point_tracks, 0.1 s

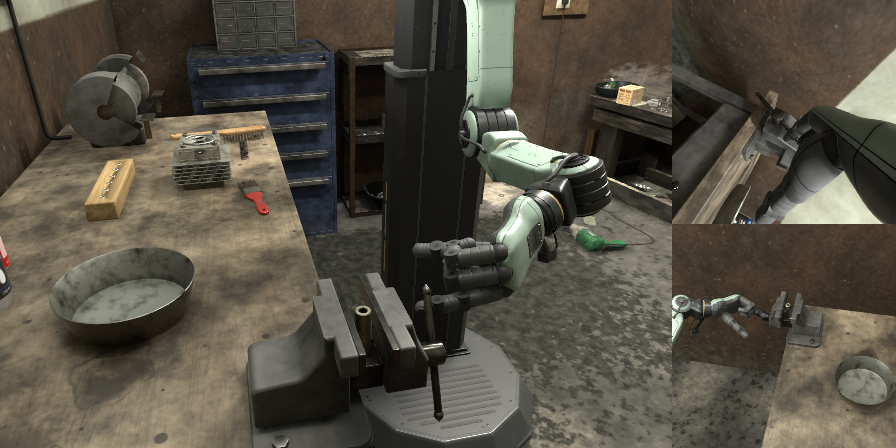R 119 70 681, -95 21 21, -9 48 -87, 77, tips 20 -13 147, 23 113 152, 8 52 90, -13 49 80. Camera 472, -2 -89 -46
0: (520.4, 258.8, 0.655)
1: (423.7, 257.0, 0.723)
2: (428.6, 299.2, 0.638)
3: (0.020, -0.013, 0.147)
4: (0.023, 0.113, 0.152)
5: (0.008, 0.052, 0.090)
6: (-0.013, 0.049, 0.080)

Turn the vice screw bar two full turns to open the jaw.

0: (545.2, 275.6, 0.605)
1: (438.9, 271.9, 0.674)
2: (446.1, 318.8, 0.587)
3: (0.019, -0.013, 0.148)
4: (0.016, 0.120, 0.149)
